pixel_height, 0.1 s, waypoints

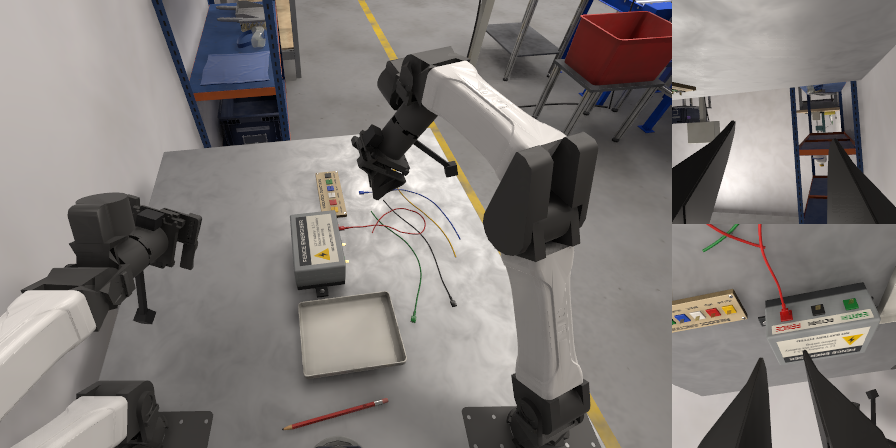R 78 482 505, -53 85 -6, 15 2 -99, 30. L -306 516 404, 5 47 88, -95 -24 18, 75. Camera 629, -1 76 65, 100 1 0

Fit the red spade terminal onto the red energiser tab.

R378187151498501500500 L173240113
